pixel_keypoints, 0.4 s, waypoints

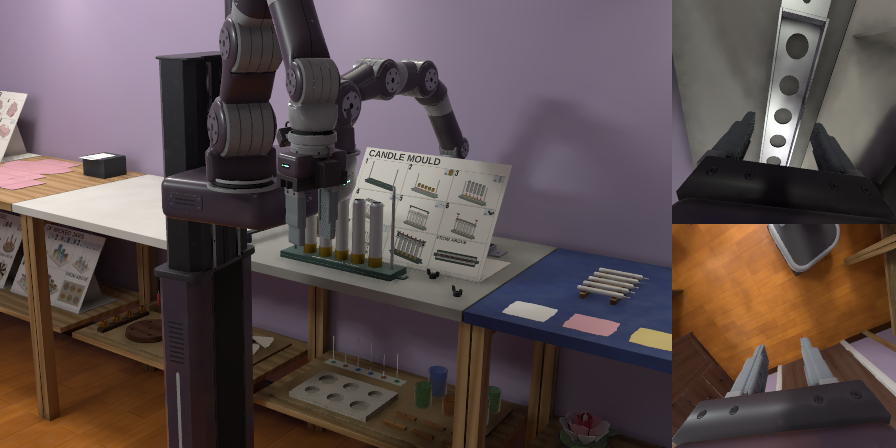R -36 13 1223, -1 96 27, 76 -16 63, 47. L 313 12 2263, -2 97 25, -57 20 -80, 78. Base. Camera 649, 1 -97 -26

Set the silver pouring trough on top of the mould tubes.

R476394500458518500492506500 L613453503
